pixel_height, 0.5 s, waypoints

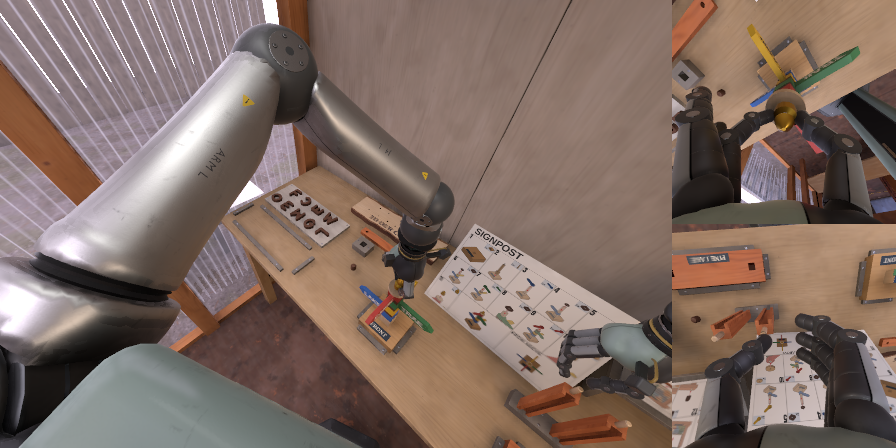R 467 545 127, -19 98 -5, -69 -9 72, 27, tips 0 -23 145, 23 21 147, 0 22 147, -23 22 147. L 164 581 340, 2 100 6, 9 6 -99, 20, tips 0 21 144, 23 -85 142, 0 -17 146, -23 -79 145. Base. Camera 835, 0 73 69, 100 0 0

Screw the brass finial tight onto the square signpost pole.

R582372290501501499501t500500500i500500500m500500500r500500500 L399282256500560499486t500486495i500500500m500522489r500500500 B500500500
